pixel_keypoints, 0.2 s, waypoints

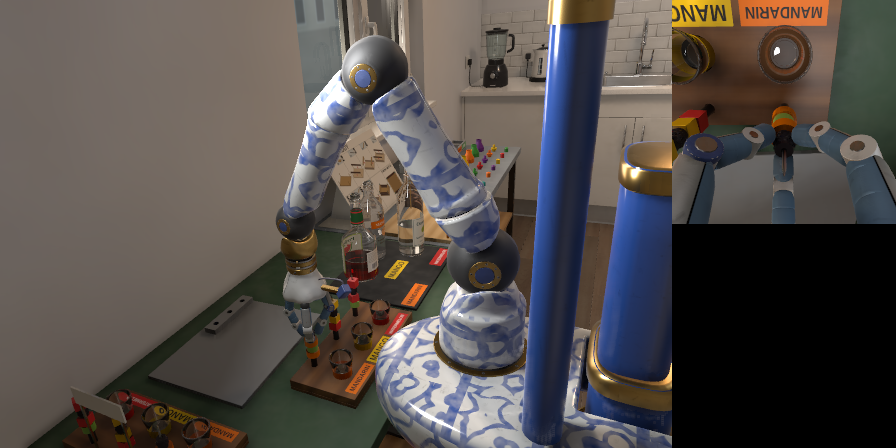R -53 223 1016, 9 92 39, -85 28 -45, 18, tips 0 -17 146, 14 8 146, -15 8 146. Base. Camera 707, -9 -92 -39

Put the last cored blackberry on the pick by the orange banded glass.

R467584499482653501465665498t500496500i504502500m496502500 B500500500
